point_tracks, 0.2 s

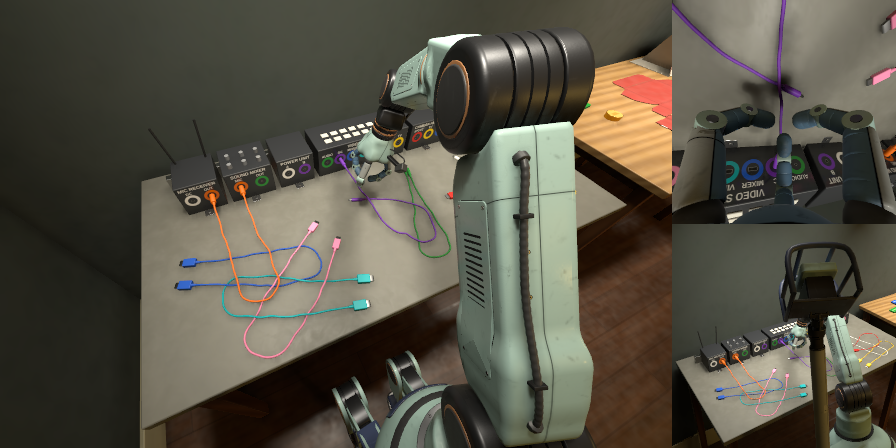R 76 -124 758, -24 61 75, -97 -8 -25, 23, tips 0 -20 133, 16 9 132, -17 10 133. Base. Camera 589, 0 -61 -79
0: (377.3, 142.9, 0.667)
1: (369.0, 179.6, 0.763)
2: (354.7, 177.8, 0.752)
3: (0.000, -0.020, 0.133)
4: (0.016, 0.009, 0.132)
5: (-0.017, 0.010, 0.133)
base: (0.000, 0.000, 0.000)

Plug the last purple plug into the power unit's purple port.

0: (378.1, 148.4, 0.675)
1: (369.6, 183.8, 0.771)
2: (355.6, 182.2, 0.760)
4: (0.017, 0.010, 0.132)
